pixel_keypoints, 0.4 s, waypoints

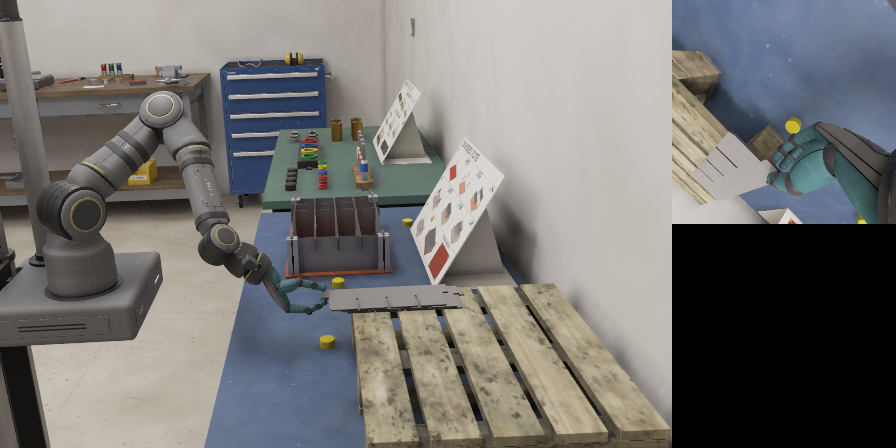R -29 135 1345, 100 -4 2, 4 95 32, 13, tips 12 27 105, 20 52 106, 5 52 106. Base. Camera 1444, -3 -95 -32

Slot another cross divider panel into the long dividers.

R426608500488596502487610499t500509500i499490500m500491500 B500500500
